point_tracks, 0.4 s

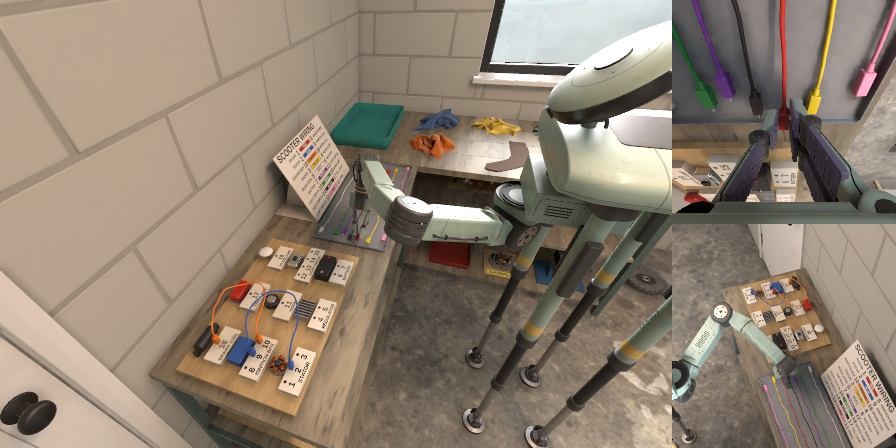R 83 28 1151, -8 92 38, 93 21 -30, 12. Base. Camera 812, -5 -76 -64
0: (361.9, 199.1, 1.106)
1: (353.9, 229.7, 1.156)
2: (362.4, 231.6, 1.146)
base: (0.000, 0.000, 0.000)

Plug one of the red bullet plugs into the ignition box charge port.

0: (359.6, 189.4, 1.004)
1: (350.2, 221.0, 1.068)
2: (357.9, 222.6, 1.065)
